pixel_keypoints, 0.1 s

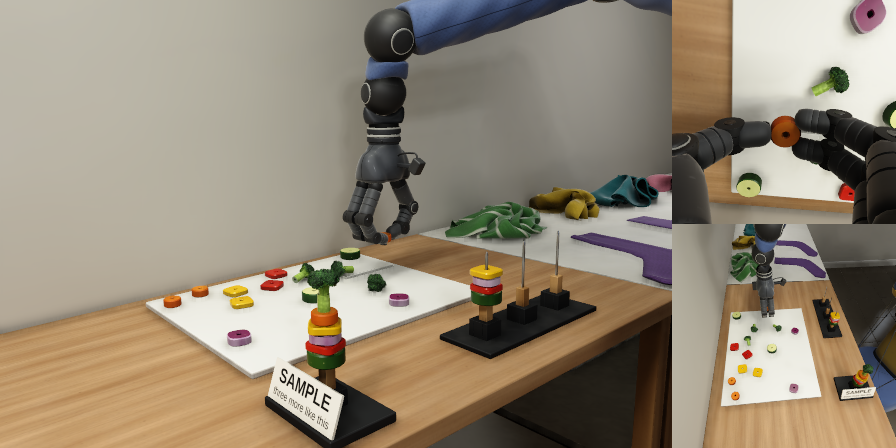R 87 30 1105, 2 98 21, -74 15 -65, 19, tips 0 -22 157, 15 19 160, -15 19 160. Camera 349, -4 -98 -21

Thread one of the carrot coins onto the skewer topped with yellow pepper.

R555417451560516450553521454t500504498i500495498m500496498
